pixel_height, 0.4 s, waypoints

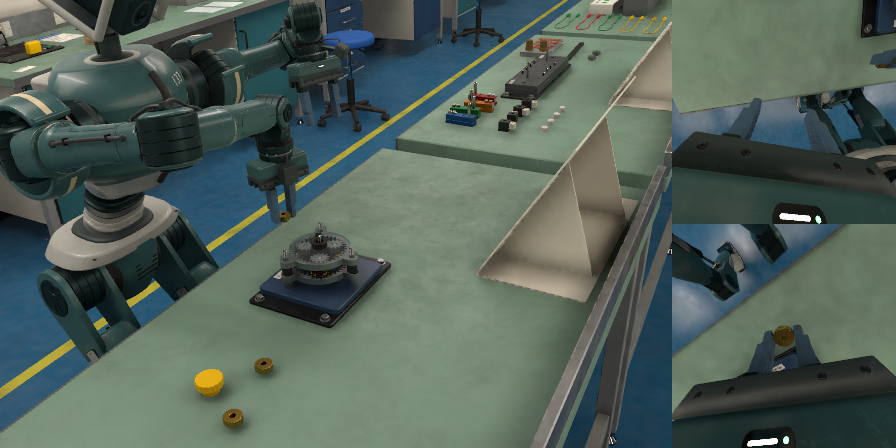R -141 602 1204, 1 100 0, 78 -1 62, 27. L -57 483 1425, 12 98 -17, -79 -1 -61, 61. Base. Camera 669, -3 46 89, 100 6 0

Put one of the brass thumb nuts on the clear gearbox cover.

R286187131500487500495 L323115186500501499500 B500500500
